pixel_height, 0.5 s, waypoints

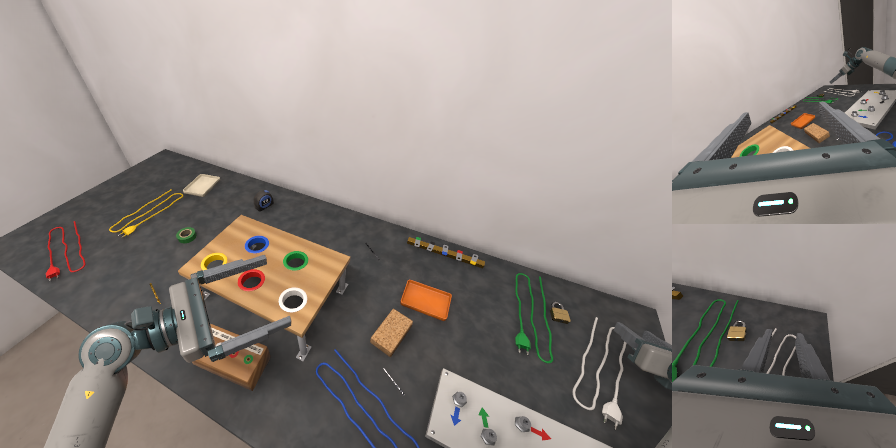R 705 673 341, 33 56 76, 92 0 -40, 44. L -123 484 333, 89 7 46, 44 17 -88, 128. Base. Head -3 43. Camera 760, 0 68 73, 100 0 0

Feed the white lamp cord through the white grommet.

R630332074497502501500 L270289275500500500500 B500500500
